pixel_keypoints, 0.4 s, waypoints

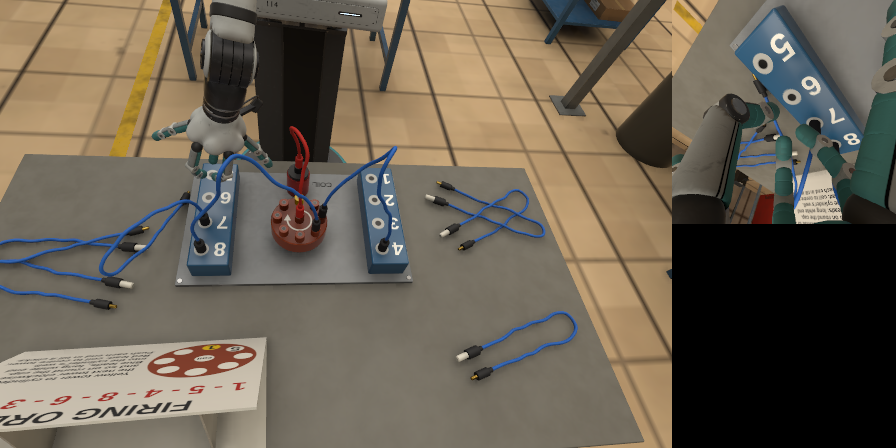R -250 -115 740, -37 51 78, 1 84 -54, 26, tips 0 -21 146, 110 -36 132, 12 17 146, -13 17 147, -109 -35 133. Base. Camera 1537, 12 -53 -84

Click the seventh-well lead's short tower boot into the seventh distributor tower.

R352289509365351518360377514t500500500i502499498m500500500r500500499l496499496 B500500500
